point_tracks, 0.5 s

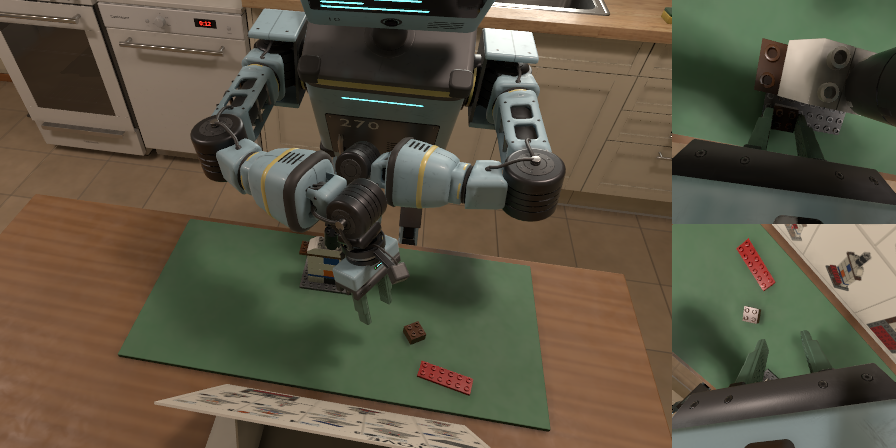R 68 143 852, 18 79 58, -67 53 -52, 46. L 32 62 1044, -5 85 52, -99 -12 10, 31. Base. Camera 843, 1 -69 -72
0: (364.3, 252.7, 0.783)
1: (386.2, 293.7, 0.869)
2: (362.1, 317.4, 0.835)
10: (354.1, 202.8, 0.981)
11: (338.3, 250.6, 1.047)
12: (361.9, 253.6, 1.042)
base: (0.000, 0.000, 0.000)

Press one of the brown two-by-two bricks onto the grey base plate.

0: (364.3, 252.7, 0.783)
1: (386.2, 293.8, 0.869)
2: (362.0, 317.5, 0.835)
10: (353.9, 207.2, 0.990)
11: (341.7, 254.8, 1.055)
12: (358.1, 256.9, 1.051)
